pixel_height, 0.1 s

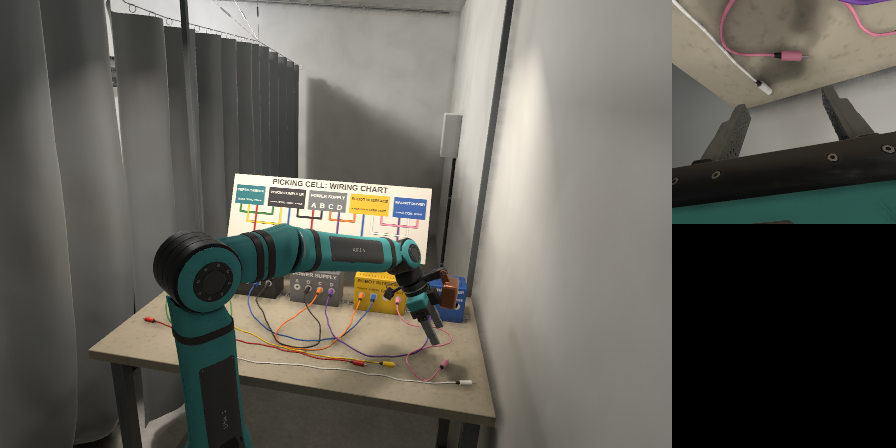R 285 610 992, 47 87 -17, 33 0 94, 78. Base. Camera 721, 1 31 95, 100 -3 0

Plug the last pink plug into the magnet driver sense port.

R436331110500496500500 B500500500
